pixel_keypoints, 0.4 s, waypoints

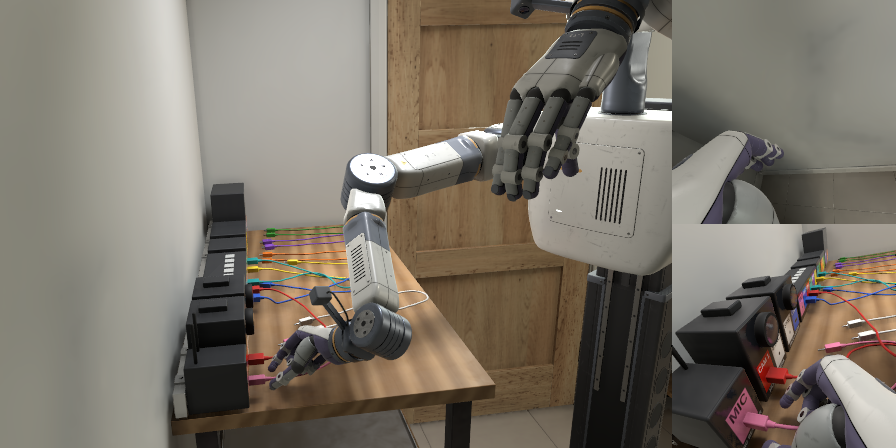R -102 252 944, -73 68 9, -16 -29 94, 21, tips 15 22 124, 15 73 125, 7 44 71, -10 41 63, -22 39 59. L 202 -50 556, 3 96 29, 77 -20 61, 96, tips 15 12 123, 21 -106 124, 4 -106 125, -13 -107 122, -28 -104 102. Base. Camera 551, -2 -96 -29

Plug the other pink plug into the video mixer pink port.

R503607526457688526453673519t500500500i500498501m500500503r500500503l500500500 L712235500 B500500500
